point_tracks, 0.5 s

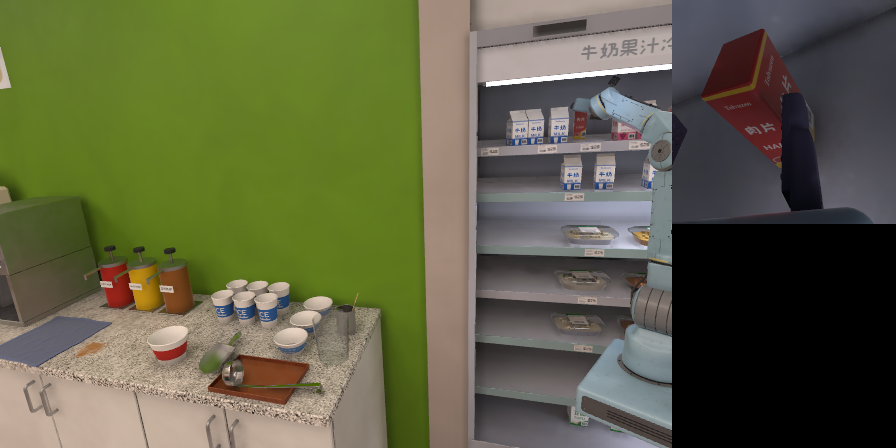R 937 -417 1489, 35 -16 92, 92 23 -31, 64. Base. Camera 777, -8 -96 -25
0: (601.2, 104.9, 1.378)
1: (580.2, 106.6, 1.502)
2: (606.0, 109.9, 1.476)
base: (0.000, 0.000, 0.000)

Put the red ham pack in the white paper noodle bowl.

0: (598.5, 104.0, 1.400)
1: (578.3, 108.3, 1.525)
2: (604.2, 109.8, 1.496)
